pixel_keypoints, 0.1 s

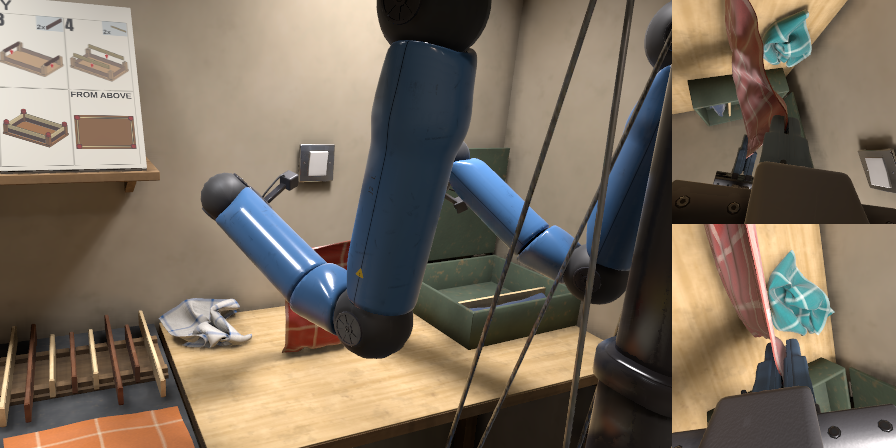R 114 40 1158, -41 73 54, -34 -68 65, 6. L -77 45 1059, 41 39 82, -55 -62 56, 2. Base. Camera 549, 5 -96 -26

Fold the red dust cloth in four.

R588478489561550490557540487 L428516488460550486464558489 B500500500
